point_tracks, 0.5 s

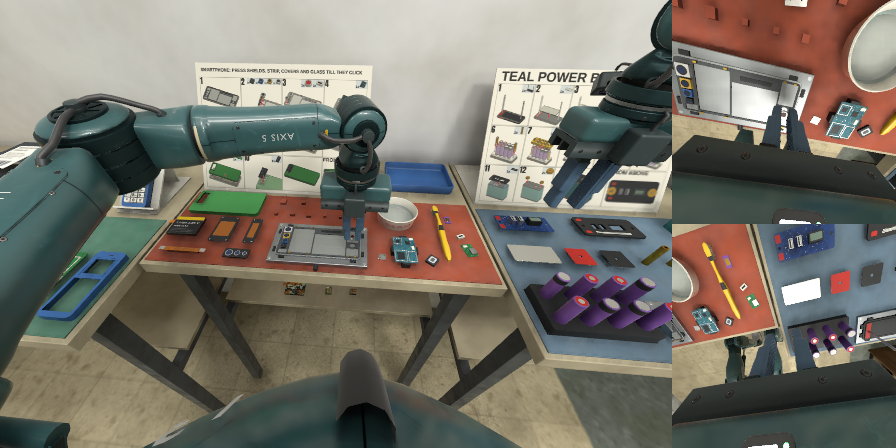R 339 -38 369, -1 74 68, 100 6 -6, 24. L 32 17 482, 0 73 68, 100 6 -7, 9. Base. Camera 385, 0 -73 -68
0: (630.7, 112.6, 0.287)
1: (549.5, 196.1, 0.370)
2: (580.6, 197.7, 0.367)
10: (355.1, 178.6, 0.400)
11: (359.3, 232.3, 0.481)
12: (344.2, 231.3, 0.483)
base: (0.000, 0.000, 0.000)

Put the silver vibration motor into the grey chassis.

0: (630.5, 112.6, 0.288)
1: (549.5, 196.1, 0.370)
2: (580.6, 197.7, 0.368)
10: (355.5, 185.0, 0.404)
11: (359.5, 237.4, 0.484)
12: (344.7, 236.5, 0.486)
